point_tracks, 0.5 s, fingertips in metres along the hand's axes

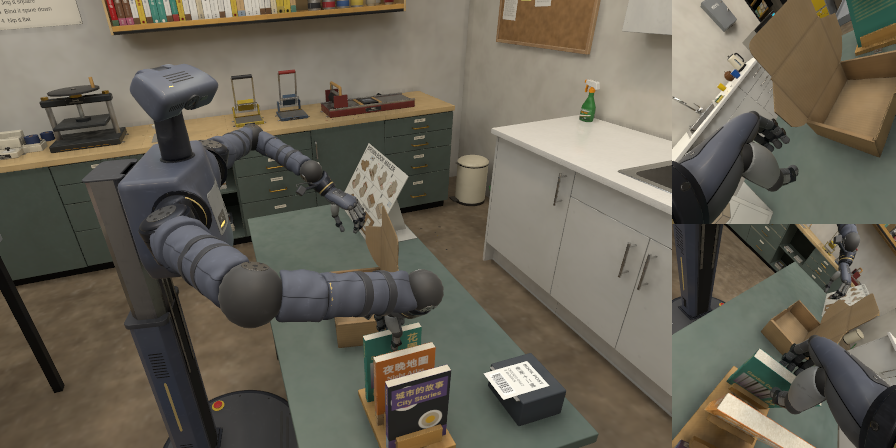R 117 249 953, 6 88 47, -34 -42 84, 32, tips 15 24 124, 21 70 125, 4 72 125, -12 70 121, -27 72 109. L 42 15 1425, 21 90 38, -85 -2 53, 36, tips 15 -22 124, 21 -72 125, 4 -72 125, -13 -73 122, -27 -75 109. Base. Camera 1664, -6 -88 -47
0: (388.5, 292.7, 0.897)
1: (394.1, 344.9, 0.931)
2: (383.7, 329.7, 0.974)
3 thumb: (0.015, 0.024, 0.124)
4 index: (0.021, 0.070, 0.125)
5 middle: (0.004, 0.072, 0.125)
6 ring: (-0.012, 0.070, 0.121)
7 little: (-0.027, 0.072, 0.109)
10: (340.2, 193.4, 1.379)
11: (340.6, 227.2, 1.440)
12: (355.3, 227.7, 1.411)
13 thumb: (0.015, -0.022, 0.124)
14 index: (0.021, -0.072, 0.125)
15 middle: (0.004, -0.072, 0.125)
16 ring: (-0.013, -0.073, 0.122)
17 little: (-0.027, -0.075, 0.109)
base: (0.000, 0.000, 0.000)

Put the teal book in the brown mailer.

0: (388.5, 292.7, 0.897)
1: (393.2, 343.5, 0.935)
2: (384.6, 331.0, 0.971)
3 thumb: (0.015, 0.029, 0.124)
4 index: (0.021, 0.064, 0.125)
5 middle: (0.004, 0.066, 0.125)
6 ring: (-0.012, 0.065, 0.121)
7 little: (-0.027, 0.066, 0.109)
10: (340.1, 193.4, 1.379)
11: (340.5, 227.2, 1.440)
12: (355.2, 227.7, 1.410)
13 thumb: (0.015, -0.021, 0.124)
16 ring: (-0.012, -0.073, 0.122)
17 little: (-0.028, -0.075, 0.109)
